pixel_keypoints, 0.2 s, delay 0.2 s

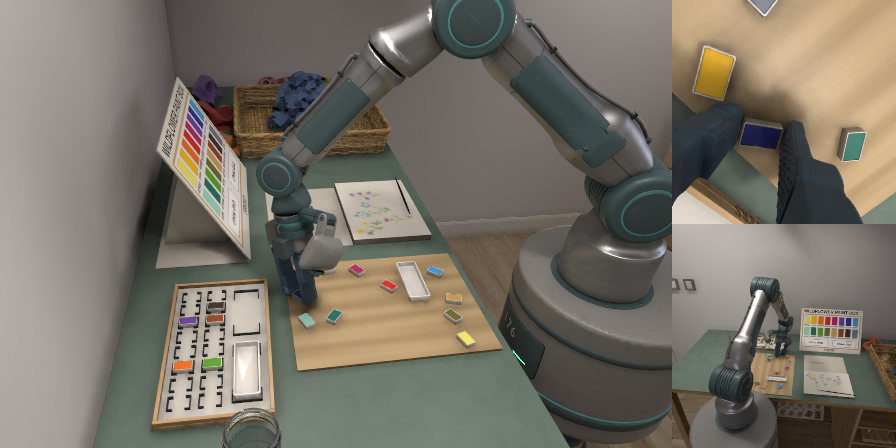R -54 134 972, 14 91 39, 72 18 -67, 34. Base. Camera 671, 4 -83 -55

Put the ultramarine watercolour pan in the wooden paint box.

R460517498462597495478607501 B500500500
